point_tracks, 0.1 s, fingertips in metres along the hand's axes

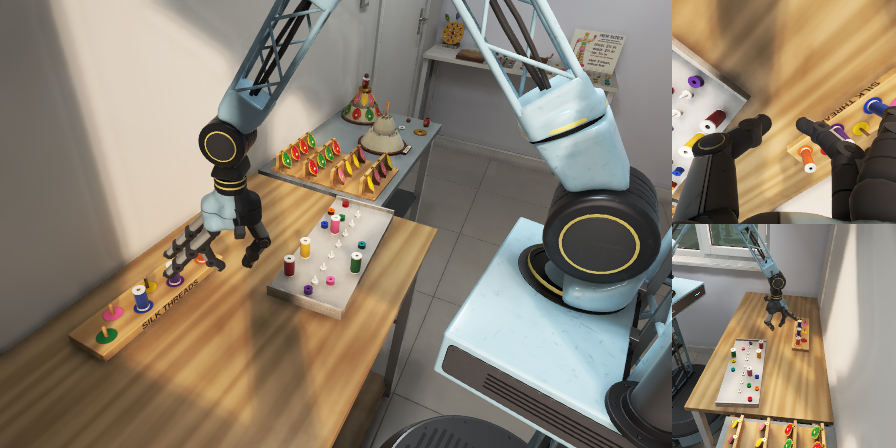R -215 76 908, -11 82 57, -95 9 -30, 33, tips 0 -29 176, 30 124 157, 0 27 178, -30 124 157. Camera 713, 6 -81 -58
0: (230.7, 211.7, 0.840)
1: (245.2, 257.8, 0.916)
2: (219.5, 260.7, 0.900)
3 thumb: (0.000, -0.029, 0.176)
4 index: (0.030, 0.124, 0.157)
5 middle: (0.000, 0.027, 0.178)
6 ring: (-0.030, 0.124, 0.157)

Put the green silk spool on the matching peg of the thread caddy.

0: (257.4, 208.5, 0.855)
1: (270.0, 254.2, 0.931)
2: (245.0, 257.0, 0.915)
4 index: (0.030, 0.124, 0.158)
5 middle: (0.000, 0.026, 0.178)
6 ring: (-0.030, 0.126, 0.156)
